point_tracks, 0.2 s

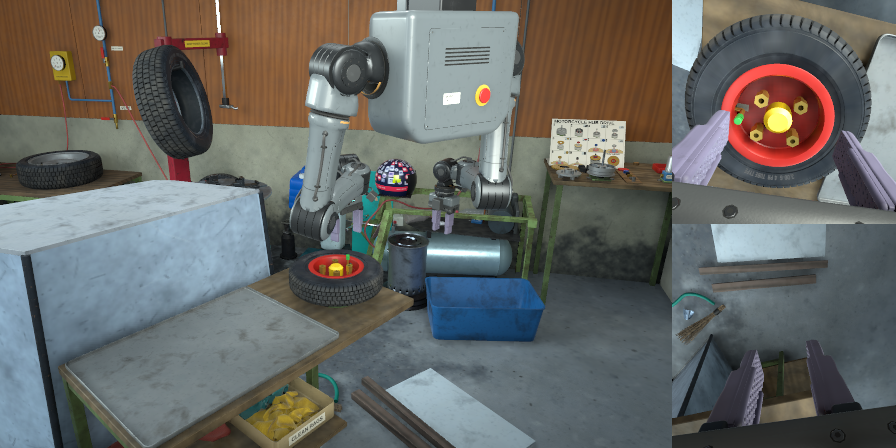R 367 14 1820, 0 93 36, 68 26 -69, 40. L 32 26 1613, 0 94 35, -67 26 -70, 94. Base. Camera 837, -1 -94 -35
0: (443.5, 194.1, 1.777)
1: (434.0, 224.8, 1.841)
2: (448.2, 229.5, 1.799)
10: (345.5, 194.0, 1.571)
11: (333.0, 236.7, 1.573)
12: (357.3, 226.5, 1.652)
base: (0.000, 0.000, 0.000)

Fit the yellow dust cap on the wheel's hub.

0: (443.4, 193.7, 1.777)
1: (434.0, 224.5, 1.841)
2: (448.2, 229.1, 1.799)
10: (345.8, 193.5, 1.570)
11: (333.2, 236.1, 1.572)
12: (357.5, 226.0, 1.652)
